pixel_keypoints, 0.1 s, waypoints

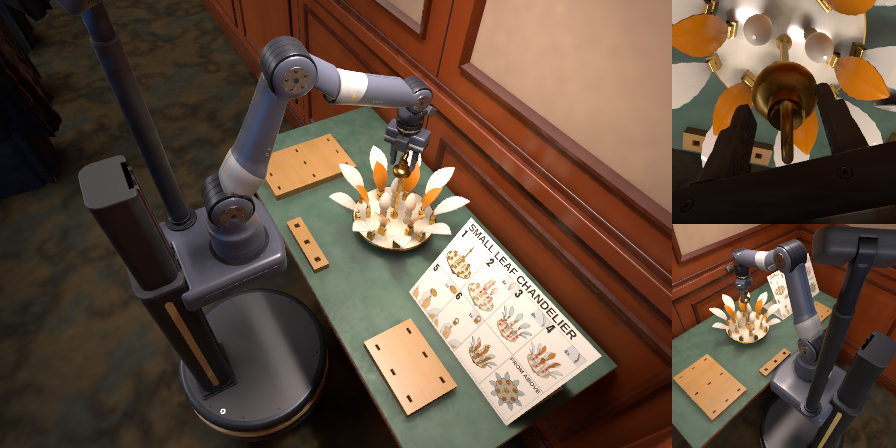R 189 -172 1215, 0 63 77, 87 38 -31, 48. Base. Camera 1096, 1 -63 -78

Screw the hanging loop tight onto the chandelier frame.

R571357500561406494570410506 B500500500
